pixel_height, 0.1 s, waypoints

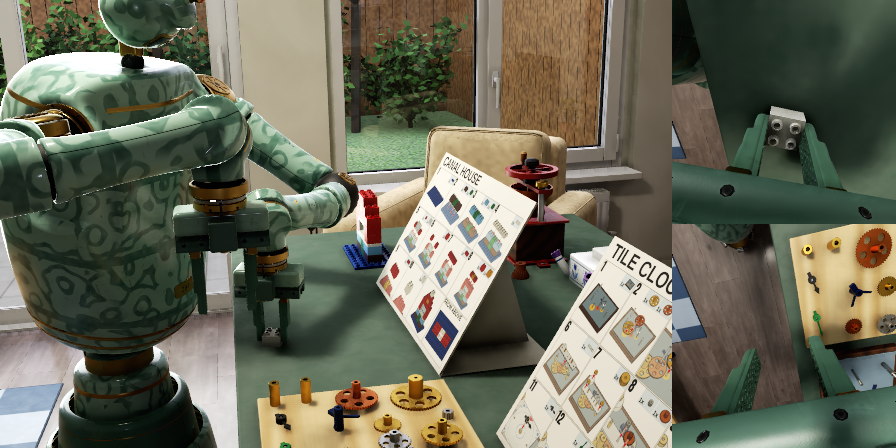R -149 350 898, -2 100 0, 98 1 18, 48. L -130 541 1227, 0 100 1, 99 0 -15, 31. Base. Camera 560, -1 27 96, 100 4 0

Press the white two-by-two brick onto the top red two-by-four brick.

R226300210 L272332019500500500476 B501500500
